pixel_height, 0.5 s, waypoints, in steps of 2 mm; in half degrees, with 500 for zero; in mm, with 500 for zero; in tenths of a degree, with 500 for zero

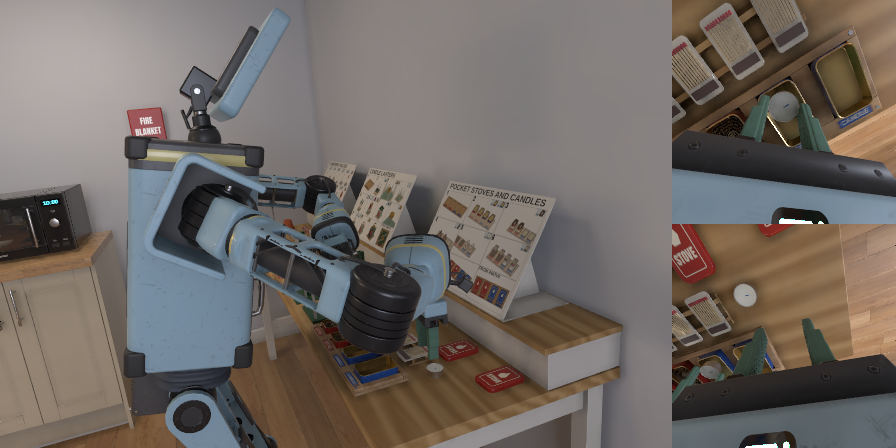R 144 480 835, 0 100 0, 20 0 -98, 45. L 23 527 993, 24 96 -12, -42 -1 -91, 36. Base. Camera 1386, -2 23 97, 99 10 0

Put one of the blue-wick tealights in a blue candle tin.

L367340424500500500515 B500500500
